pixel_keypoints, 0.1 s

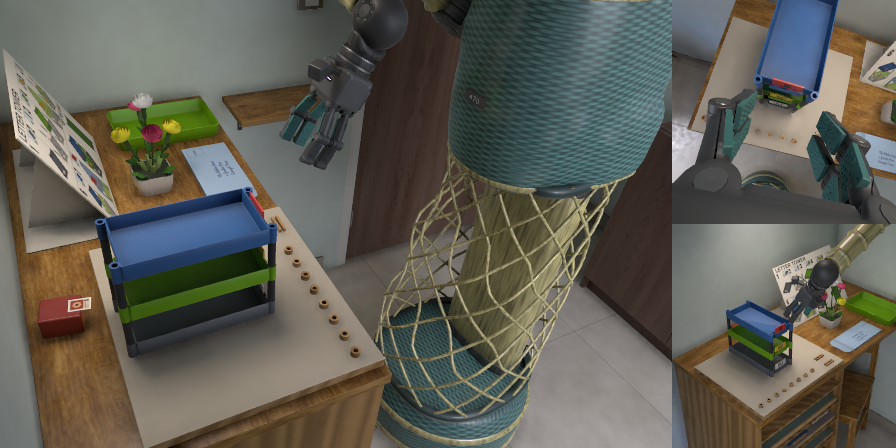R -51 -131 973, -52 79 33, -46 -58 68, 69. Base. Camera 838, 8 -78 -62

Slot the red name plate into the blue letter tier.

done
